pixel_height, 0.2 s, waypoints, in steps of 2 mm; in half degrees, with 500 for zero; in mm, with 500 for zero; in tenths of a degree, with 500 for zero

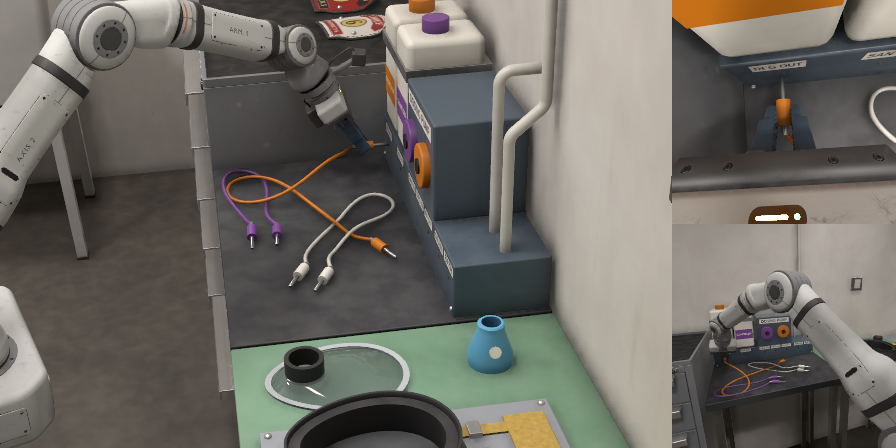R 12 821 1788, 51 85 12, 14 6 -99, 14. Base. Camera 1677, -2 48 88, 100 4 0

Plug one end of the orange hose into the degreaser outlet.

R367141428500500500486 B500500500
